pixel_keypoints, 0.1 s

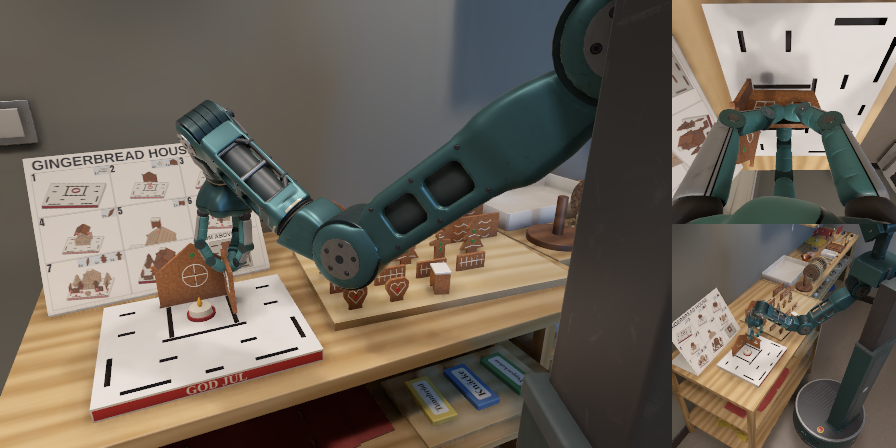R -180 65 777, -5 94 34, -15 33 -93, 3, tips 0 -8 150, 6 3 151, -13 8 152. Base. Camera 448, -2 -93 -36

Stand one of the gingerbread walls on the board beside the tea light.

R393459502396556499393564505t500506496i488494492m513492492 B500500500
